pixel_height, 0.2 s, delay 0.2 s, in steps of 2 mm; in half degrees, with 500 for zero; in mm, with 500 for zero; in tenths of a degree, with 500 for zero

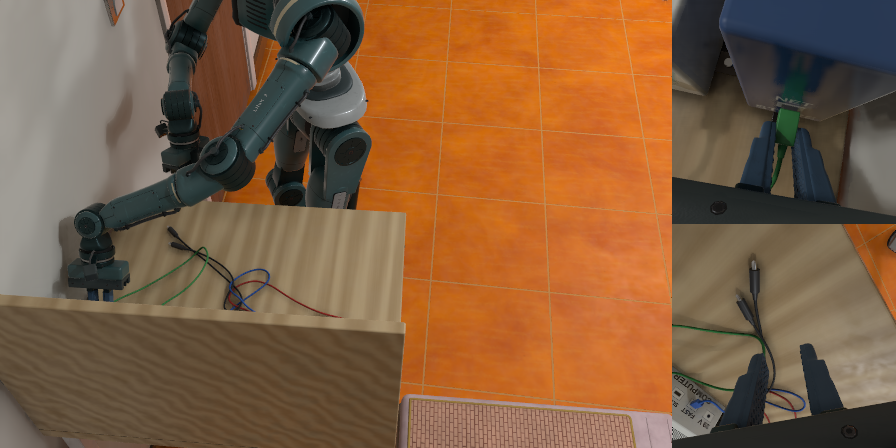R -347 1236 1116, 3 93 -36, 50 30 81, 29. L -511 1298 836, -4 84 -54, -100 1 9, 16. Base. Camera 2162, -2 77 64, 100 2 0

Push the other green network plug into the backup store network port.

R192193463 L102319431499500500484
